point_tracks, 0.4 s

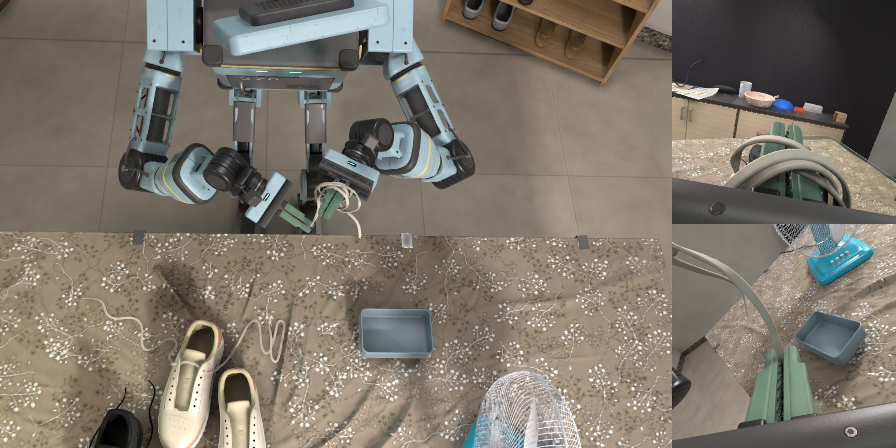R -62 3 1545, 81 56 19, -55 83 -7, 3. L -19 -26 1389, -44 74 -50, -89 -43 14, 2. Camera 1694, 8 -44 -90
0: (258.9, 192.5, 1.523)
1: (308.9, 220.0, 1.546)
2: (302.9, 228.8, 1.544)
10: (352.2, 165.3, 1.449)
11: (320.1, 207.2, 1.390)
12: (330.2, 212.1, 1.387)

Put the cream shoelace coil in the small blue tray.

0: (258.8, 193.4, 1.521)
1: (308.6, 221.0, 1.544)
2: (303.6, 228.9, 1.541)
10: (352.3, 165.3, 1.449)
11: (319.3, 206.7, 1.390)
12: (331.3, 212.6, 1.387)
